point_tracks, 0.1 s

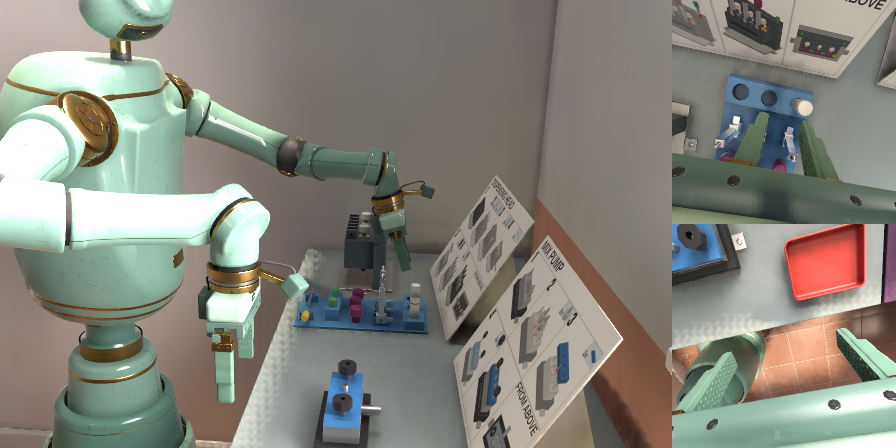R -134 195 917, -2 96 28, -8 28 -96, 110. L 146 80 1449, 28 93 25, -8 28 -96, 34. Base. Camera 1404, 2 -96 -28
0: (233.5, 285.2, 0.883)
1: (245.5, 346.8, 0.979)
2: (223.8, 393.8, 0.855)
10: (389.4, 207.8, 1.419)
11: (404.3, 265.0, 1.423)
12: (403.9, 256.4, 1.475)
base: (0.000, 0.000, 0.000)

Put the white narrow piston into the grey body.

0: (233.4, 285.0, 0.883)
1: (245.5, 346.6, 0.979)
2: (223.8, 393.7, 0.855)
10: (394.2, 215.3, 1.398)
11: (409.7, 273.2, 1.401)
12: (409.2, 264.3, 1.453)
